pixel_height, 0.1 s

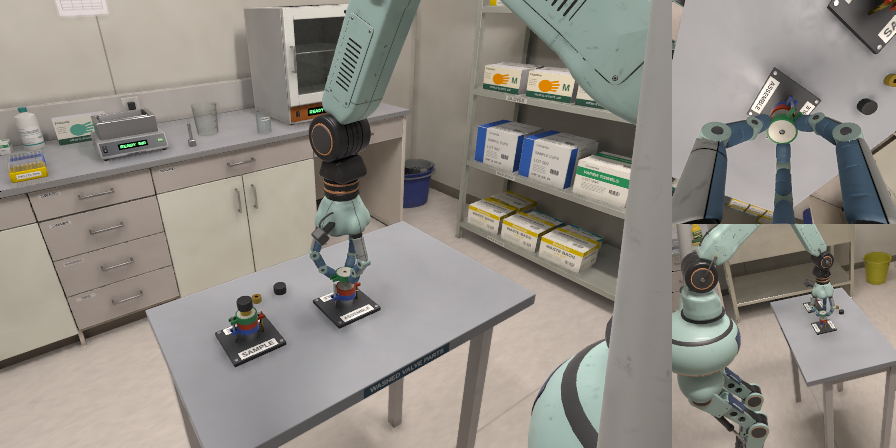R 0 443 686, 0 100 -1, -60 1 80, 30, tips 0 -25 146, 20 11 145, -19 10 144. Base. Camera 524, -2 45 89, 100 3 0

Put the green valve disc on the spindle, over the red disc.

R344270078500500500485t500513495i491489495m507492496
